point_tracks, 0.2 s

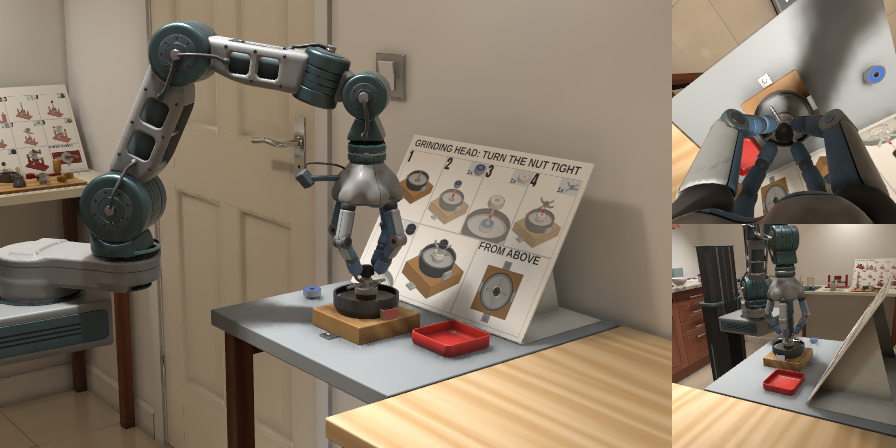R 49 58 1585, 1 97 22, 64 -17 75, 34, tips 0 -27 157, 26 0 157, 0 26 158, -26 0 157. Base. Camera 523, 0 -97 -22
0: (365.9, 185.1, 1.558)
1: (355.1, 263.5, 1.564)
2: (376.3, 256.5, 1.605)
3: (0.000, -0.027, 0.157)
4: (0.026, 0.000, 0.157)
5: (0.000, 0.026, 0.158)
6: (-0.026, 0.000, 0.157)
base: (0.000, 0.000, 0.000)

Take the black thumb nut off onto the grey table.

0: (366.0, 185.1, 1.558)
1: (349.7, 261.8, 1.574)
2: (381.5, 258.2, 1.595)
4: (0.027, 0.000, 0.157)
5: (0.000, 0.026, 0.157)
